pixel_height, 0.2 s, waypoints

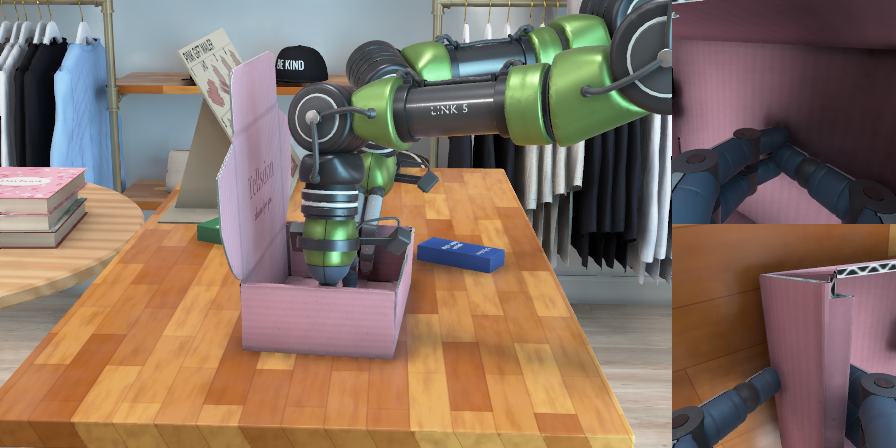R 31 394 1238, -15 93 -33, -13 -35 -93, 4, tips 0 -10 143, 12 11 145, -12 12 145. L 3 407 1094, 7 87 49, -14 50 -86, 0, tips 0 1 142, 12 -6 146, -12 -7 147. Base. Camera 422, 0 27 96, 100 0 0

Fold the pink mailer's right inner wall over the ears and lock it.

R358259029494500501496t500517492i500486495m500485494 L338316007498500499500t500492496i500510496m500515494 B500500500
